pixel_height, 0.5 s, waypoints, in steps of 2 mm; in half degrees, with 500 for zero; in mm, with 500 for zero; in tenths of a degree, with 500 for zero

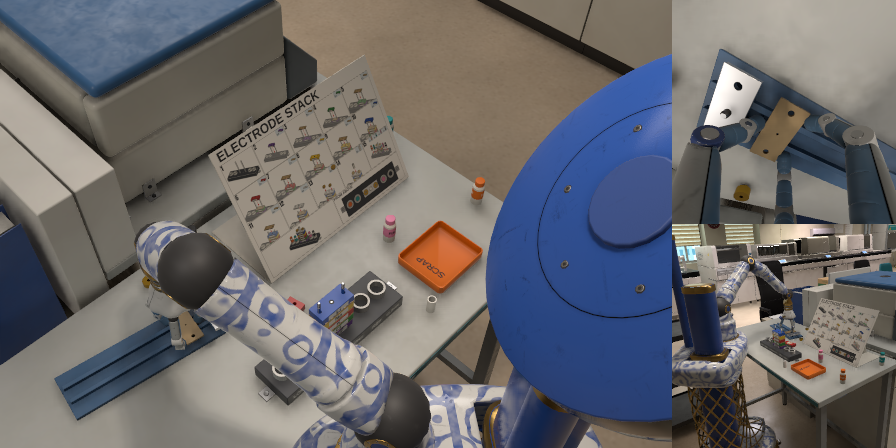R -292 1235 780, 1 100 0, -81 1 -59, 51, tips 0 -33 147, 29 18 146, -29 17 146. Base. Camera 2111, 0 77 64, 100 0 0

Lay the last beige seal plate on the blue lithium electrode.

R181325438500500500480t500506498i493496498m507496498 B500500500
